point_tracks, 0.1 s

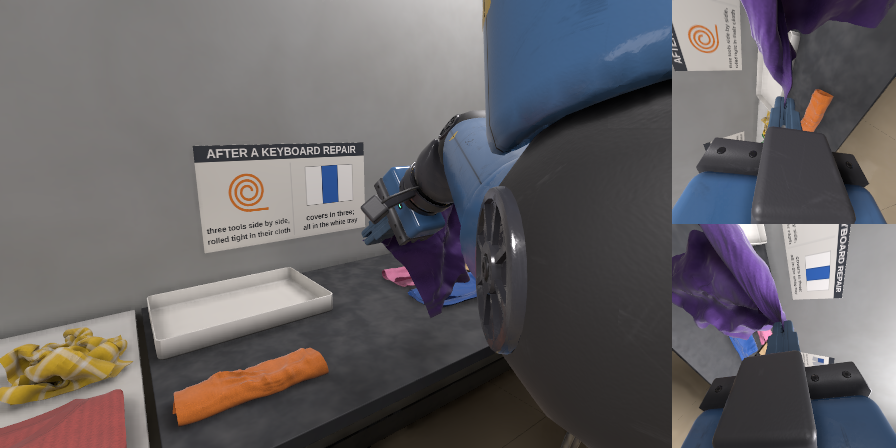R 250 -106 650, -45 27 85, -24 -95 17, 3. L 60 17 559, -40 45 80, 33 89 -33, 3. Base. Camera 388, -4 -98 -20
0: (531.8, 133.2, 0.548)
1: (473.4, 170.8, 0.648)
2: (469.5, 159.2, 0.652)
10: (417.7, 194.9, 0.463)
11: (375.6, 240.2, 0.555)
12: (370.4, 227.3, 0.563)
base: (0.000, 0.000, 0.000)

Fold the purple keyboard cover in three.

0: (531.9, 137.7, 0.547)
1: (473.5, 174.7, 0.647)
2: (469.5, 162.8, 0.651)
10: (416.7, 195.5, 0.459)
11: (374.7, 240.8, 0.552)
12: (369.4, 227.4, 0.560)
